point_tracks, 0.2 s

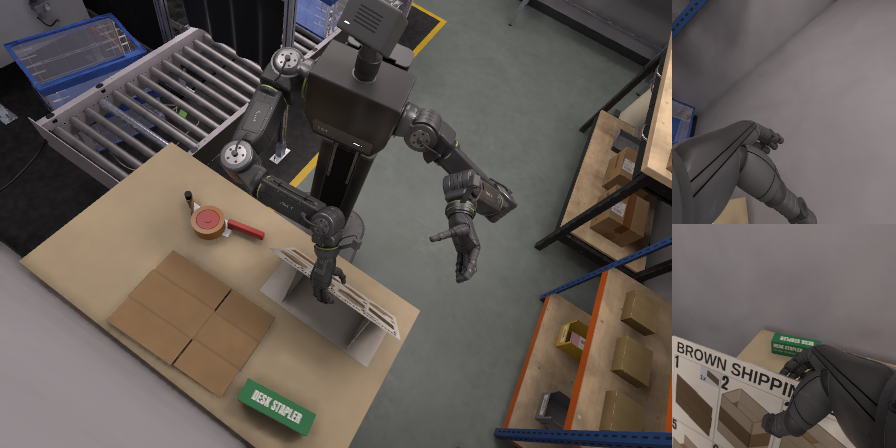R 2 178 987, 38 60 70, -55 76 -36, 49, tips 12 9 104, 18 70 105, 3 70 106, -10 70 102, -23 72 92. L 234 68 758, -71 50 -49, -62 -78 12, 81, tips 13 10 103, 18 -89 104, 3 -89 105, -11 -90 102, -24 -88 86. Base. Camera 1972, 18 -47 -87
0: (317.3, 266.4, 0.902)
1: (342.8, 279.3, 0.999)
2: (328.8, 300.4, 0.974)
3: (0.012, 0.009, 0.104)
4: (0.018, 0.070, 0.105)
5: (0.003, 0.070, 0.106)
6: (-0.010, 0.070, 0.102)
7: (-0.023, 0.072, 0.092)
10: (479.2, 227.0, 0.817)
11: (432.8, 237.2, 0.764)
12: (465.0, 275.7, 0.752)
13: (0.013, 0.010, 0.103)
14: (0.018, -0.089, 0.104)
15: (0.003, -0.089, 0.105)
16: (-0.011, -0.090, 0.102)
17: (-0.024, -0.088, 0.086)
base: (0.000, 0.000, 0.000)

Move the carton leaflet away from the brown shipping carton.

0: (316.1, 268.6, 0.916)
1: (341.3, 281.1, 1.012)
2: (327.5, 302.0, 0.988)
6: (-0.010, 0.071, 0.102)
10: (479.2, 227.1, 0.817)
11: (432.8, 237.3, 0.764)
12: (465.0, 275.7, 0.752)
